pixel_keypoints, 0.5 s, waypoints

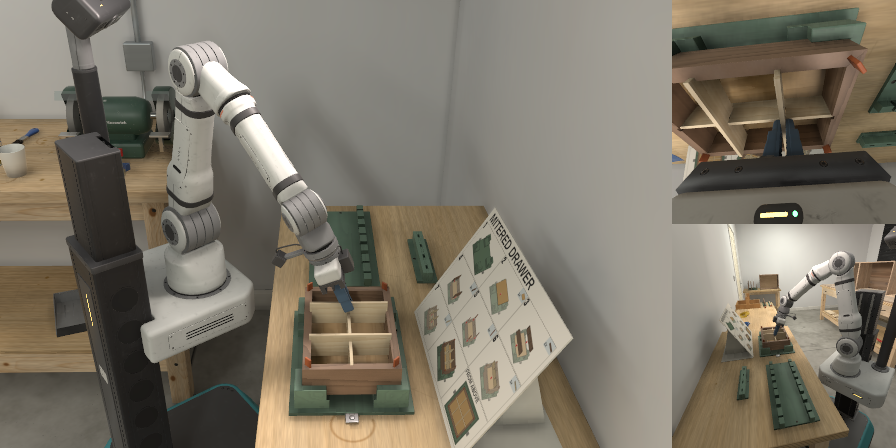R 22 160 1304, 36 81 45, -2 -48 88, 5. Camera 1717, 1 -88 -48

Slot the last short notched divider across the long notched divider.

R488556506510629508510621503
